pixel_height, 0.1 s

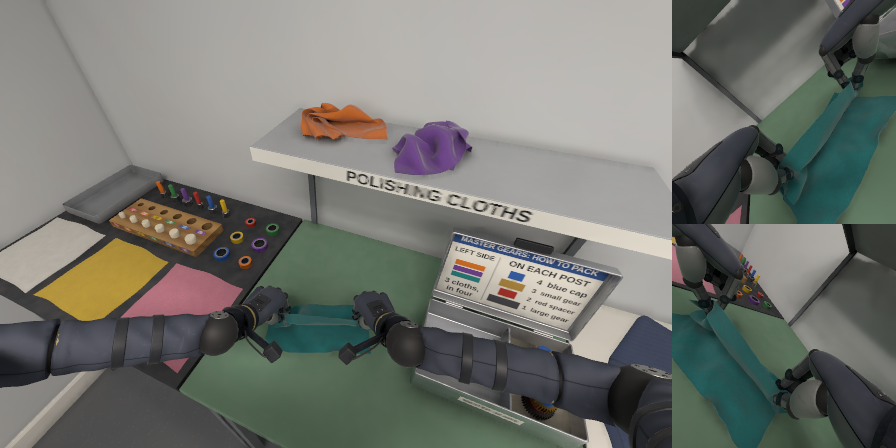R 61 659 366, -8 97 23, -31 -24 92, 0, tips 17 42 124, 26 50 126, 6 45 124, -10 43 56, -22 41 51. L -133 658 376, 9 97 23, -45 25 -86, 0, tips 16 -45 124, 26 -50 126, 5 -47 125, -10 -43 56, -22 -42 51. Head 0 43. Camera 721, 0 68 73, 100 0 0

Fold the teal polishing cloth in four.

R360328046501502500501t501529486i493484493m498488492r500500500l500500500 L281323047500499498500t503475487i493516493m499512492r500500500l501500500
